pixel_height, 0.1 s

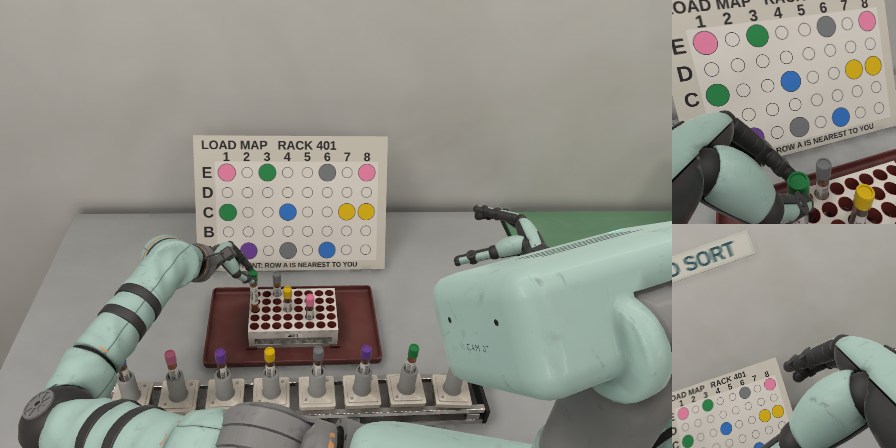R 211 492 604, -82 37 44, 41 -16 90, 81, tips 13 -10 103, 18 89 104, 3 90 105. L -126 737 766, 63 77 8, 14 -2 -99, 6, tips 13 -25 105, 13 -49 106, 5 -37 53. Camera 883, 3 62 78, 100 -5 0

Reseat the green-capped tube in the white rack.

R470234392 L250275143500500500494t501492498i501508498m500500500
